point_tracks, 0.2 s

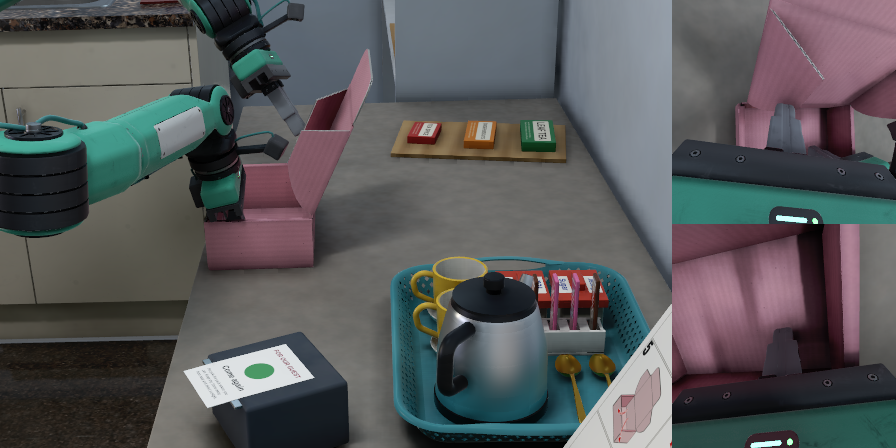R -131 25 1540, 24 83 51, 3 52 -85, 0. L -57 -145 1598, 54 84 1, -19 13 -97, 0. Base. Camera 1460, -3 -91 -41
0: (218.0, 169.0, 1.478)
1: (243.1, 236.9, 1.548)
2: (242.5, 244.4, 1.531)
10: (252.2, 57.1, 1.597)
11: (294.9, 125.5, 1.588)
12: (297.9, 125.0, 1.608)
base: (0.000, 0.000, 0.000)

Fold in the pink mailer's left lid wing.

0: (212.0, 141.5, 1.463)
1: (239.0, 212.3, 1.530)
2: (238.4, 219.3, 1.512)
10: (238.3, 41.7, 1.611)
11: (273.6, 113.0, 1.601)
12: (276.7, 113.2, 1.620)
